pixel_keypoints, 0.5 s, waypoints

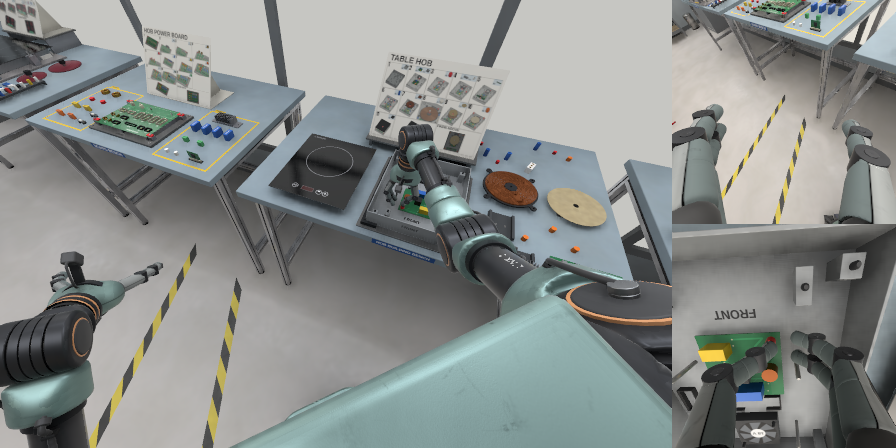R 207 -76 861, 1 61 79, -92 -31 25, 14, tips 0 -16 145, 12 15 147, -12 15 146. L -444 101 518, -42 -18 89, 91 -12 40, 126, tips 0 75 145, 12 -74 147, -12 -74 147. Base. Head -22 52. Camera 1537, 0 -62 -79

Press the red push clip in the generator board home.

R570419493568464492555459495t500499501i500500500m500500500 L252613503321563502229584502 B500500500
